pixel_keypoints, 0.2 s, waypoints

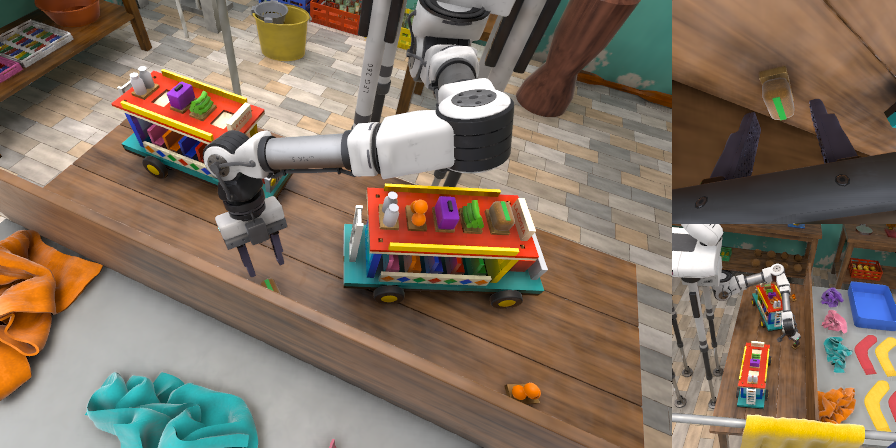R -136 76 711, 14 82 55, 88 -35 30, 47. Base. Camera 721, 6 -57 -82

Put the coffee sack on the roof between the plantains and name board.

R412485506412573502445554502
